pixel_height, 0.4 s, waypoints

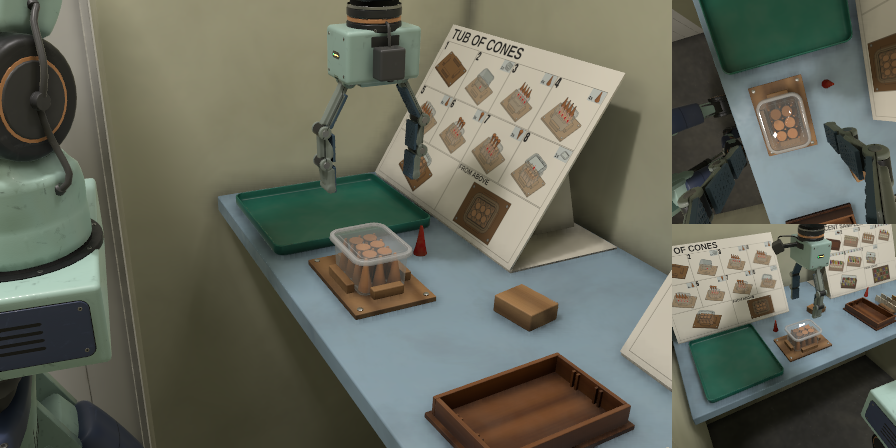R 44 318 842, 0 100 0, 92 0 40, 104. Camera 476, 0 42 91, 100 0 0

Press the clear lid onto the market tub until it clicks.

R370170161500500500500
